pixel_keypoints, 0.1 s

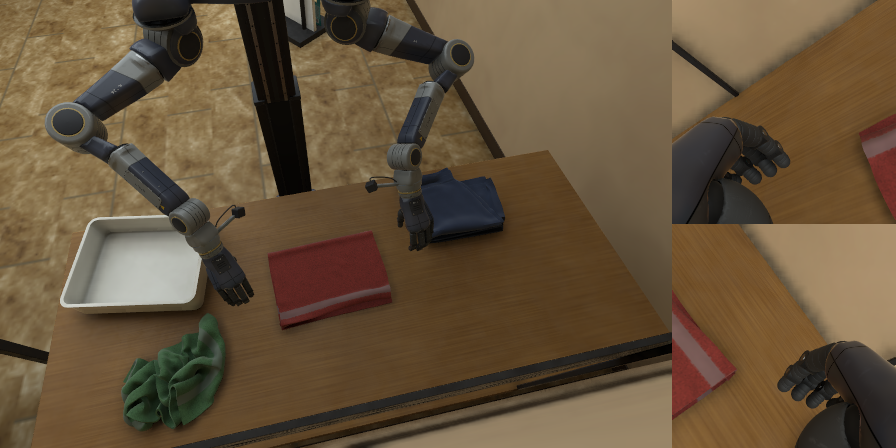R -254 160 954, 1 51 86, 59 69 -42, 65, tips 15 7 125, 21 86 126, 4 87 126, -12 87 122, -27 87 109. L 202 32 1019, 1 51 86, -36 -80 48, 64, tips 15 -7 124, 21 -86 125, 4 -86 125, -12 -87 121, -27 -88 109. Base. Camera 1079, -1 -50 -86

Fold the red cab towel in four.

R400547538406563529416590537t500511500i500489500m500488500r500488500l500489500 L567479528558500519566525529t500489500i500512500m500512500r500512500l500511500 B500500500
